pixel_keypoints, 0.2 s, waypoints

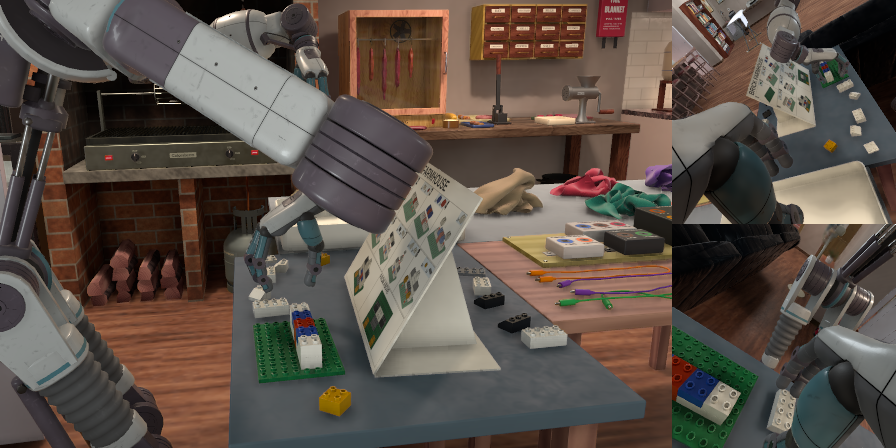R -87 98 1073, 1 97 24, -98 6 -17, 56, tips 21 19 153, 34 96 155, 9 96 154. L -63 -284 1519, 1 96 26, -43 -23 87, 46, tips 21 -25 153, 33 -91 155, 9 -91 154. Base. Camera 1224, -2 -97 -26

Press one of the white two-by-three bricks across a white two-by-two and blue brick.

R442475547466565547423570547t500500500i500500500m500500500 L473261500471332498479335503t500500500m500500500 B500500500
